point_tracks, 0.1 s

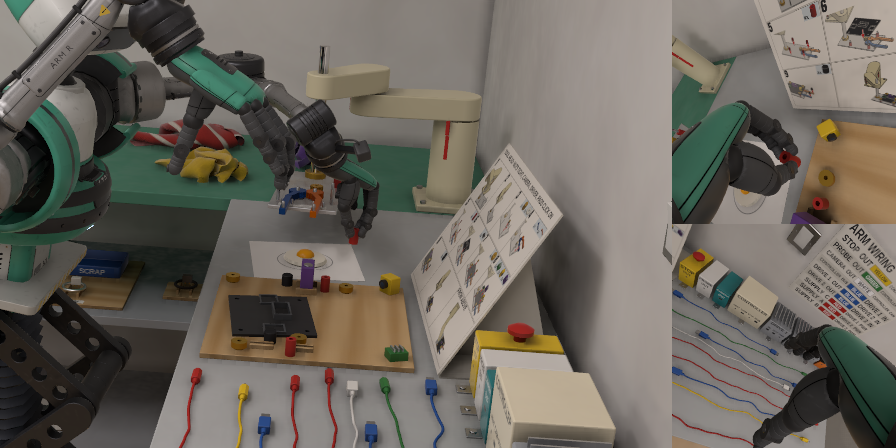R -116 -59 1215, -8 95 31, 99 9 -4, 96, tips 15 -12 123, 21 106 124, 4 106 125, -13 107 122, -28 104 102. L 32 9 1917, -7 95 31, -72 16 -67, 5, tips 15 -37 124, 24 -55 125, 6 -59 125, -10 -42 56, -22 -41 51. Base. Camera 713, 8 -95 -31
0: (233.5, 58.3, 1.178)
1: (175.0, 163.3, 1.217)
2: (281.0, 173.2, 1.213)
3: (0.015, -0.012, 0.123)
4: (0.021, 0.106, 0.124)
5: (0.004, 0.106, 0.125)
6: (-0.013, 0.107, 0.122)
7: (-0.028, 0.104, 0.102)
10: (359.4, 160.8, 1.880)
11: (348.6, 229.7, 1.908)
12: (359.0, 227.3, 1.925)
13: (0.015, -0.037, 0.124)
14: (0.024, -0.055, 0.125)
15: (0.006, -0.059, 0.125)
16: (-0.010, -0.042, 0.056)
17: (-0.022, -0.041, 0.051)
base: (0.000, 0.000, 0.000)

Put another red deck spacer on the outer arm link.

0: (233.2, 58.2, 1.178)
1: (174.8, 163.1, 1.217)
2: (280.7, 173.0, 1.213)
10: (349.9, 146.3, 1.926)
11: (339.6, 213.5, 1.956)
12: (347.9, 211.8, 1.969)
13: (0.017, -0.058, 0.115)
14: (0.021, -0.045, 0.121)
15: (0.006, -0.048, 0.120)
16: (-0.010, -0.042, 0.057)
17: (-0.021, -0.041, 0.051)
